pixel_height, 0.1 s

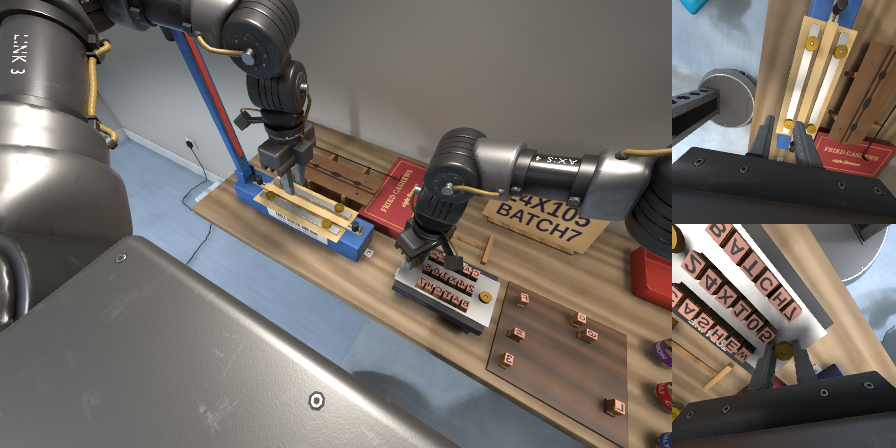R 179 550 311, 0 100 0, -87 0 -49, 24. L -88 416 422, 0 100 0, 53 0 85, 27. Base. Camera 624, 0 80 60, 100 0 0

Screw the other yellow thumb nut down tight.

R413260075501519500476 L294183209 B500500500
